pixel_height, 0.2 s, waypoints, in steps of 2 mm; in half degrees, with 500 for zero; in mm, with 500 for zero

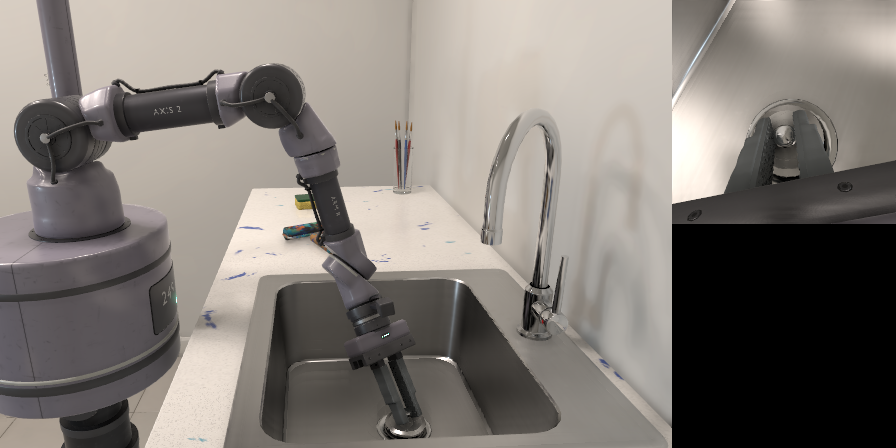R 114 559 739, 36 81 -47, -79 0 -61, 20. Camera 1331, 0 30 95, 100 1 0

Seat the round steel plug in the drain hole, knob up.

R406417381500500500480
